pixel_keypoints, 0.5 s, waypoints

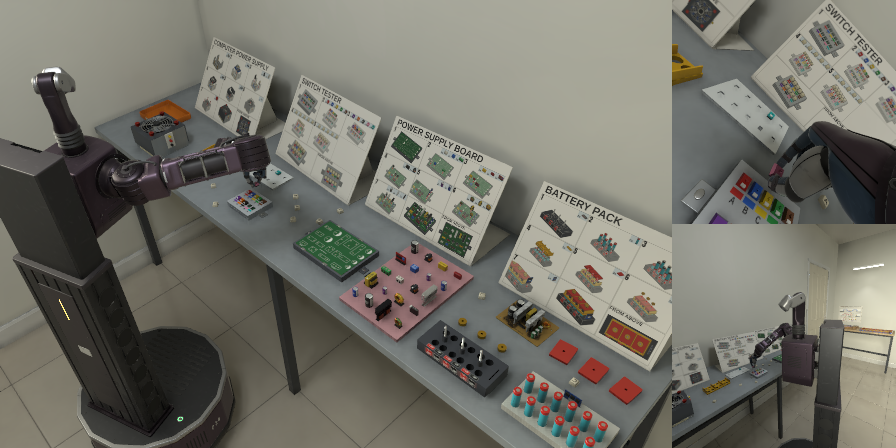R -262 -137 1997, 7 77 64, 73 -47 49, 5, tips 13 26 104, 13 50 105, 6 37 60, -8 34 53, -18 34 48. Base. Camera 1210, -6 -77 -64

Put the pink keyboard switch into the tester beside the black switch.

R406416478410463479414460477t500503499i500498499m500500500r500500501l500500500 B500500500
